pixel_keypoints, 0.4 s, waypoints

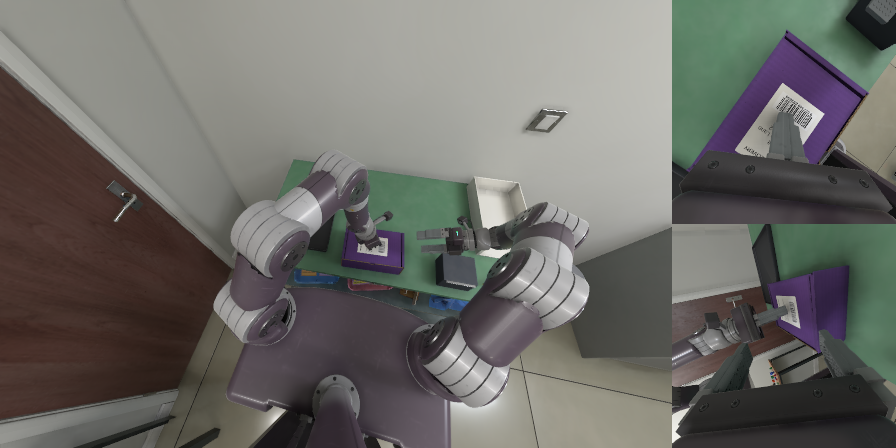R 303 65 781, -89 10 45, 43 52 74, 94. L 154 72 861, 40 38 84, 28 82 -50, 0. Base. Camera 1710, 0 -52 -85

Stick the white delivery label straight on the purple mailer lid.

R636524461593516461596538465 L533510492543529493541522493 B500500500
